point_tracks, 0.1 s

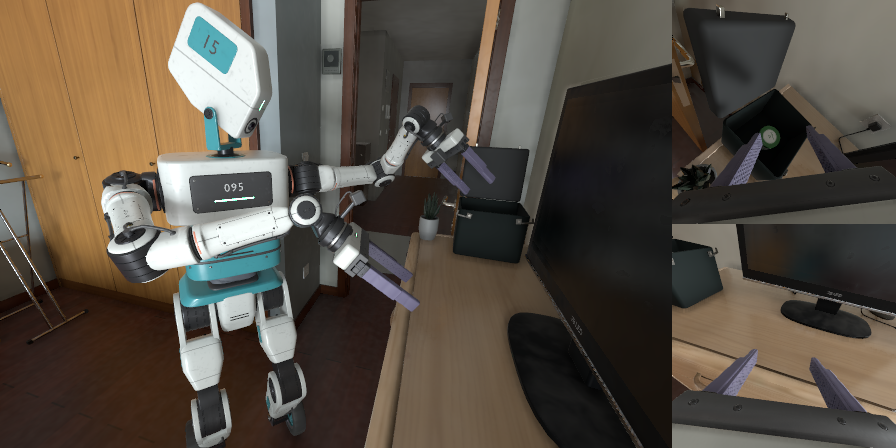R 145 129 625, 80 59 12, -11 33 -94, 96. L 411 -117 900, 72 69 11, 37 -24 -90, 82. Camera 386, 2 -94 -33
0: (360.1, 252.3, 0.611)
1: (403.8, 273.0, 0.680)
2: (410.1, 303.3, 0.571)
10: (448.1, 153.7, 0.886)
11: (490.4, 176.3, 0.854)
12: (463.0, 188.9, 0.946)

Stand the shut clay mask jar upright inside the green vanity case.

done
